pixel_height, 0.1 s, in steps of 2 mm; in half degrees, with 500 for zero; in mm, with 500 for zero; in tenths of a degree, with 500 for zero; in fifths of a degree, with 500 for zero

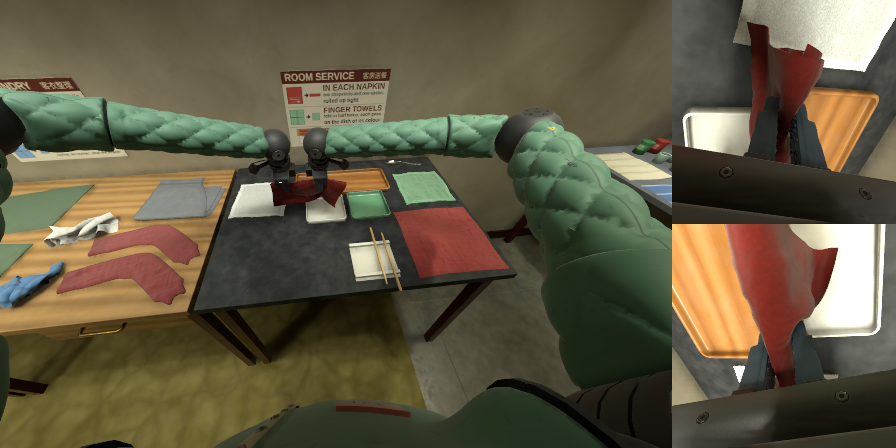R -59 510 683, -3 95 30, 11 31 -95, 16. L -183 509 675, -3 95 32, -9 -32 94, 12. Base. Head -7 46. Camera 1431, 0 72 69, 100 0 0

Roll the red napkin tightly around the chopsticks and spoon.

R319185460500500500498 L286186461500500500498 B500491500 E500500
